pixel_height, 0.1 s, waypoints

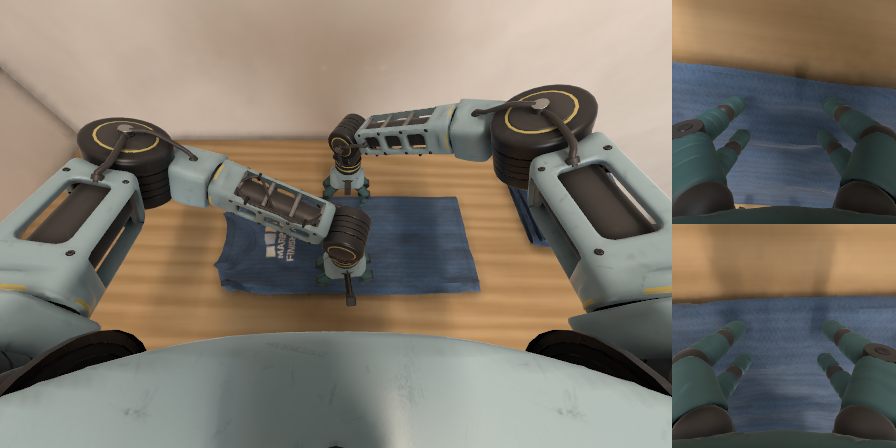R 27 582 390, 0 100 0, 100 0 0, 70, tips 18 -43 131, 19 43 131, -19 43 131, -19 -43 131. L 17 574 168, 0 100 0, -99 0 -10, 69, tips 18 42 131, 19 -43 131, -19 -43 131, -19 43 131. Base. Head 0 62. Camera 636, 0 88 47, 100 0 0

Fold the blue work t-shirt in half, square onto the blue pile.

R345200038500501500501t500501500i500500500m500500500r500500500 L345277042501510500501t500500500i500500500m500500500r500500500 B499500500 E499499
